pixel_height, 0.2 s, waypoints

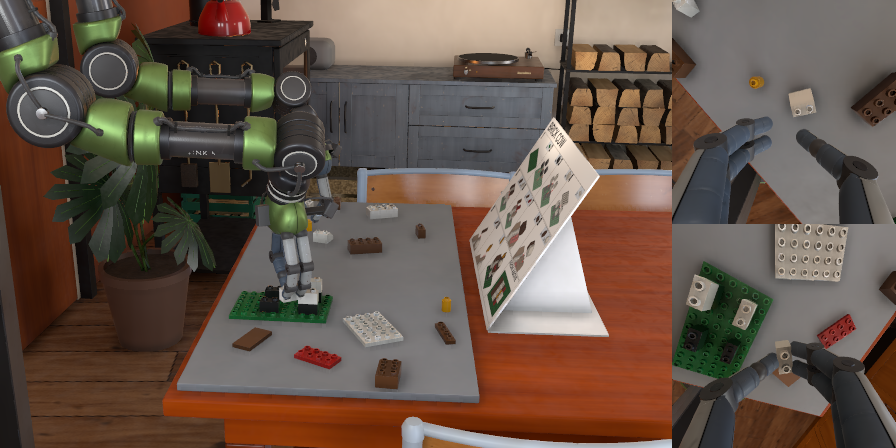R -72 520 1216, 5 99 -12, 45 -13 -88, 9, tips 0 -13 144, 12 13 147, -12 13 146. L -57 533 1626, -9 99 8, 71 12 -70, 26, tips 0 22 145, 12 -21 147, -12 -21 147. Base. Camera 610, 0 33 95, 100 0 0

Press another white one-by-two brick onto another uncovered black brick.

R278268090502540499491t500528484i500476488m500476488 L307200072501474500501t500500500i500501500m500501500 B500500500
